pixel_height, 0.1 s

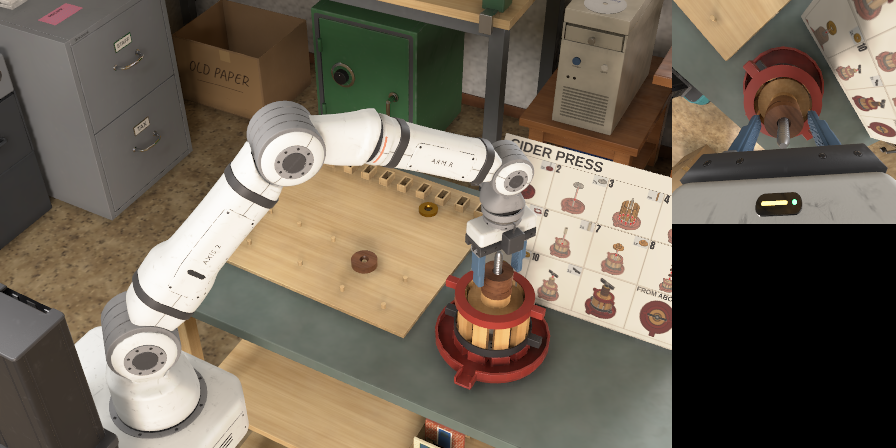R 226 1119 1165, 0 100 -1, 90 0 44, 68. Base. Camera 1303, -3 65 76, 100 5 0

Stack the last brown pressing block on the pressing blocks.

R497268188 B500500500
